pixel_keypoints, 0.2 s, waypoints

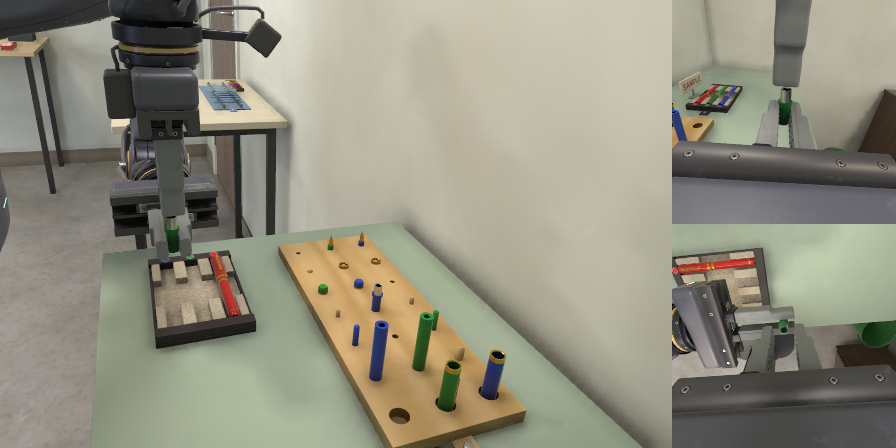R -154 -26 475, -7 90 43, 36 42 -83, 22. L -159 19 494, 36 42 -83, -93 10 -35, 10. Base. Camera 374, 6 -90 -43

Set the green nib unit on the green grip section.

R347230513353418511358441512 L329458500326529503347526496 B500500500
